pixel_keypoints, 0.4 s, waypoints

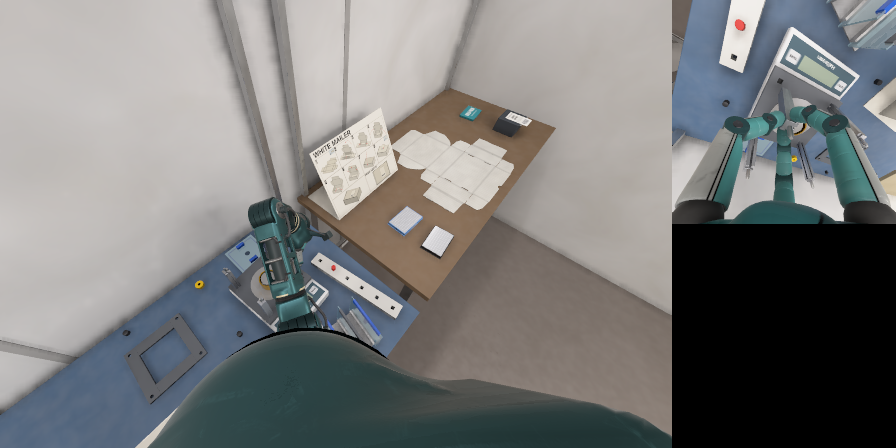R -121 97 774, -7 67 74, -62 55 -56, 11, tips 0 -8 151, 15 8 154, -14 8 153. Base. Camera 875, 0 -59 -81

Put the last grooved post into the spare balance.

R459514499465546500460553508t500505497i474491485m525494486 B500500500
